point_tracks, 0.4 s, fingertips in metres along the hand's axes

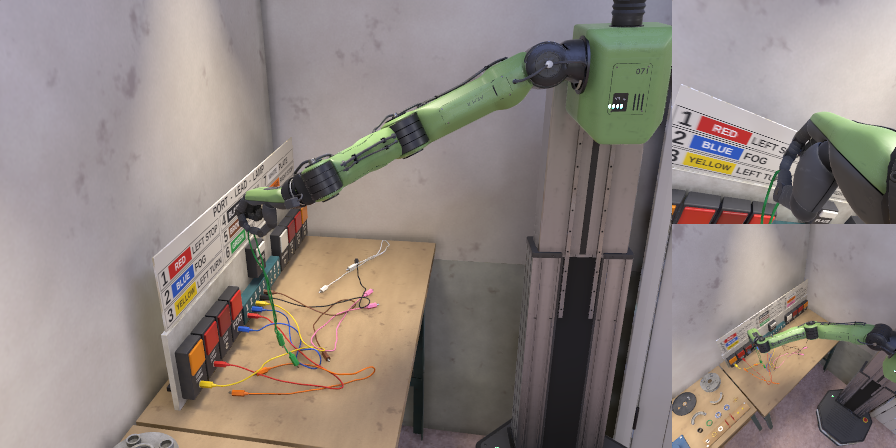R -189 18 1316, -38 81 46, -78 -54 32, 0, tips 17 38 106, 20 50 109, 7 45 63, -10 43 56. Base. Camera 877, -4 -92 -39
0: (265.7, 185.0, 1.262)
1: (251.2, 233.7, 1.313)
2: (244.5, 228.7, 1.320)
3 thumb: (0.017, 0.038, 0.106)
4 index: (0.020, 0.050, 0.109)
5 middle: (0.007, 0.045, 0.063)
6 ring: (-0.010, 0.043, 0.056)
base: (0.000, 0.000, 0.000)

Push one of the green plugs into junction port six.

0: (265.9, 183.3, 1.265)
1: (252.0, 231.6, 1.319)
2: (245.4, 226.5, 1.325)
3 thumb: (0.018, 0.042, 0.104)
4 index: (0.021, 0.044, 0.104)
